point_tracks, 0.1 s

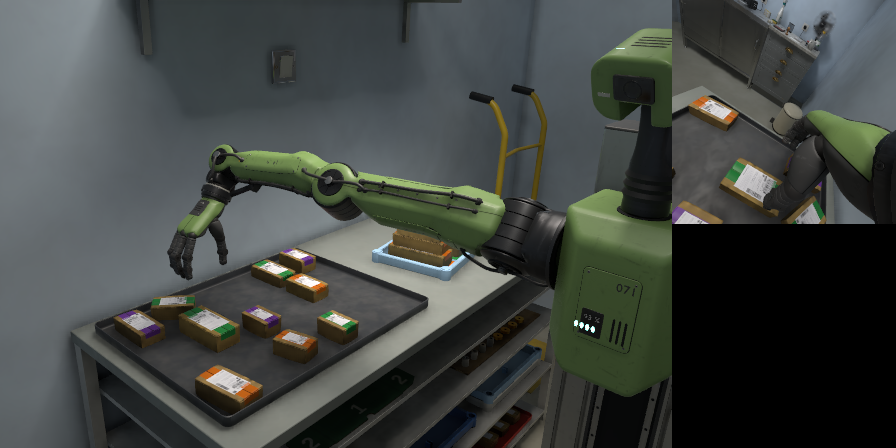R -273 87 1234, 5 95 30, -64 26 -72, 78, tips 15 0 125, 21 93 126, 4 93 125, -13 94 121. Base. Camera 1438, 2 -94 -34
0: (197.3, 209.6, 1.198)
1: (222.4, 257.7, 1.269)
2: (184.9, 272.3, 1.198)
3: (0.015, 0.000, 0.125)
4: (0.021, 0.093, 0.126)
5: (0.004, 0.093, 0.125)
6: (-0.013, 0.094, 0.121)
base: (0.000, 0.000, 0.000)

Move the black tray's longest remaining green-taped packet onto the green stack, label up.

0: (197.6, 221.9, 1.206)
1: (222.6, 269.0, 1.278)
2: (185.4, 284.2, 1.207)
